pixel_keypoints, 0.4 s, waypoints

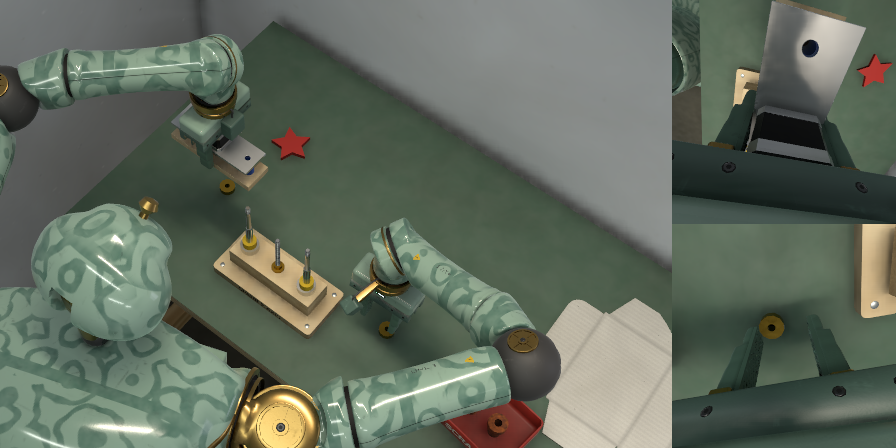R 72 151 1684, -9 55 83, -81 -52 25, 43. L -184 -119 1619, -4 50 87, 60 -68 42, 48. Base. Camera 1578, 4 -50 -86

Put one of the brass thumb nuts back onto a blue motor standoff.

R558596500570658503532631501 L422393475436440475412477477
